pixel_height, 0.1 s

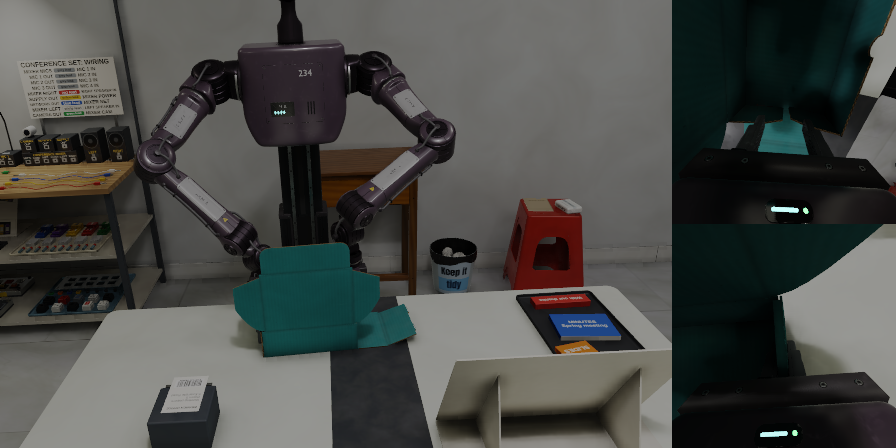R -221 822 1236, 5 89 -46, -100 0 -10, 10. L 3 762 1285, -1 100 0, -15 0 99, 54. Base. Camera 846, -2 38 92, 100 4 0

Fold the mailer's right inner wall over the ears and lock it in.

R263338023499500500490 L357297097501497500460 B500500500
